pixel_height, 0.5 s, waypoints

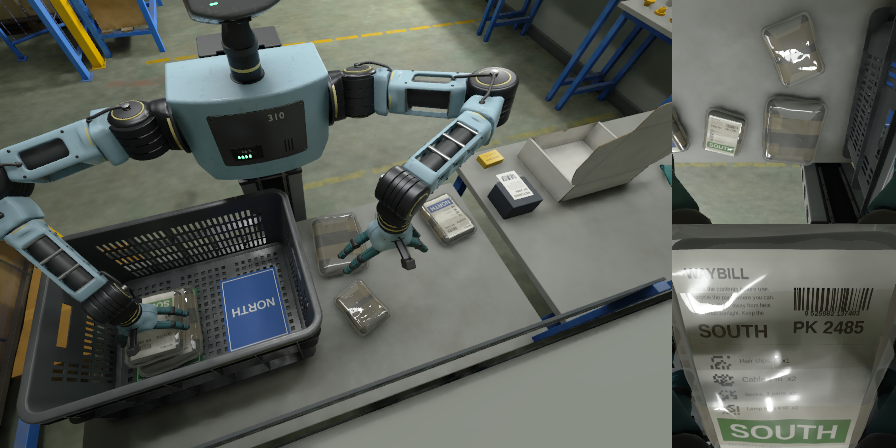R -467 872 215, -1 100 0, -95 -1 -30, 112, tips 19 -76 124, 19 77 124, -19 77 124, -19 -77 124. L 114 621 317, 0 100 1, -96 0 -29, 112, tips 18 88 117, 19 -89 117, -19 -88 118, -19 89 117. Base. Camera 966, 1 84 54, 100 -2 0

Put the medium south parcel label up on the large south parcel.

R155328092500500499500t500507502i500490504m500491503r500508503 L382253344t500500500i500500500m500499499r500500500
